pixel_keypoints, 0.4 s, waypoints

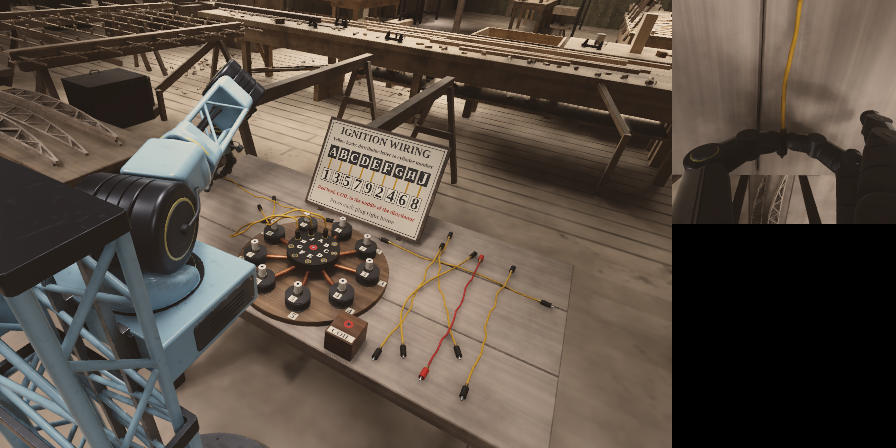R -444 -181 1513, -11 86 50, -45 40 -80, 5, tips 0 -16 156, 30 106 171, 0 12 159, -30 101 174. Base. Camera 1621, 6 -82 -56

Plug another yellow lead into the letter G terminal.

R384354461388401460385403466t500515491i500495503m500476484r500495503 B500500500
